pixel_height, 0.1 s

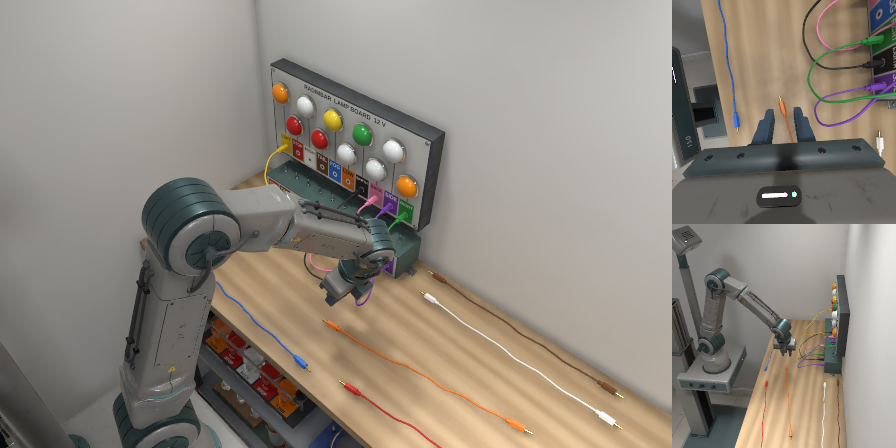R 11 849 706, -25 93 26, 73 0 69, 27. Base. Camera 960, 1 68 74, 100 -1 0

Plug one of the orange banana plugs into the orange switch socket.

R335310063498481499500 B500500500
